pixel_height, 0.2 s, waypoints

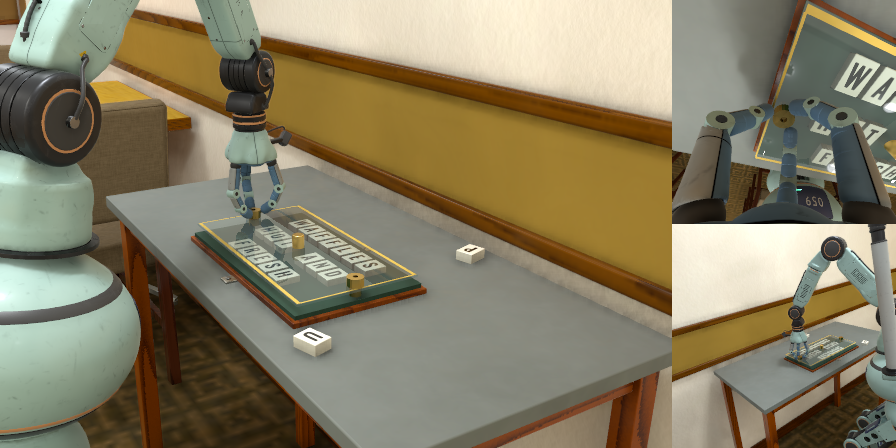R -153 447 1327, 0 100 0, 34 0 -94, 28, tips 0 -22 146, 21 3 144, -14 18 145. Base. Camera 498, 0 34 94, 100 0 0

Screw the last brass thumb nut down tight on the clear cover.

R250172121500500500532t500485500i512516502m481503501 B500500500
